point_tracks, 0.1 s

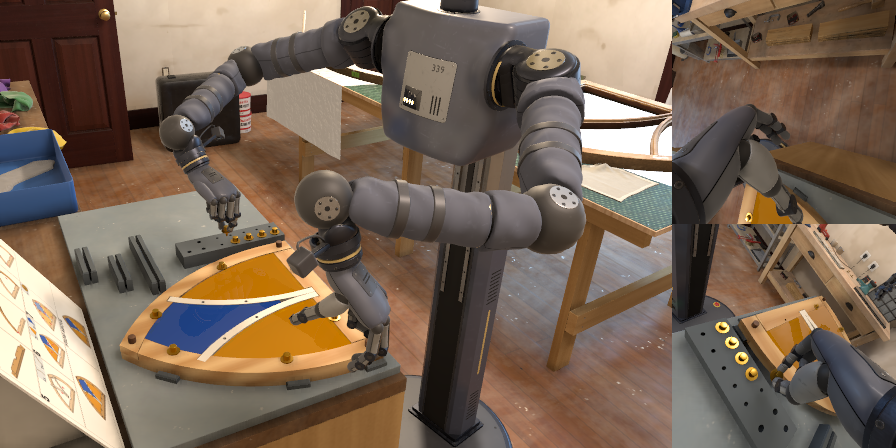R -240 3 1369, -1 89 46, 83 26 -49, 0, tips 15 36 124, 16 58 125, 7 44 65, -9 41 57, -21 39 52. L 4 174 860, -36 77 53, -88 -46 8, 84, tips 3 26 115, 21 -73 126, 2 -74 126, -10 -40 67, -22 -39 60. Base. Camera 761, 3 -88 -47
0: (220.7, 173.2, 1.314)
1: (221.4, 223.0, 1.374)
2: (228.3, 225.5, 1.364)
3: (0.015, 0.036, 0.124)
4: (0.016, 0.058, 0.125)
5: (0.007, 0.044, 0.065)
6: (-0.009, 0.041, 0.057)
7: (-0.021, 0.039, 0.052)
10: (371.6, 287.8, 0.796)
11: (304.3, 332.4, 0.864)
12: (371.4, 368.7, 0.856)
13: (0.003, 0.026, 0.115)
14: (0.021, -0.073, 0.126)
15: (0.002, -0.074, 0.126)
16: (-0.010, -0.040, 0.067)
17: (-0.022, -0.039, 0.060)
base: (0.000, 0.000, 0.000)

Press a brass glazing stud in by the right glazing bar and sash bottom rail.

0: (240.7, 177.6, 1.291)
1: (240.8, 228.0, 1.351)
2: (247.1, 230.9, 1.339)
3: (0.016, 0.045, 0.121)
4: (0.018, 0.049, 0.122)
5: (0.007, 0.045, 0.063)
6: (-0.010, 0.042, 0.057)
7: (-0.021, 0.040, 0.052)
10: (372.0, 287.7, 0.796)
11: (304.8, 332.4, 0.864)
12: (371.6, 368.6, 0.856)
13: (0.003, 0.025, 0.115)
16: (-0.010, -0.041, 0.066)
17: (-0.021, -0.039, 0.059)
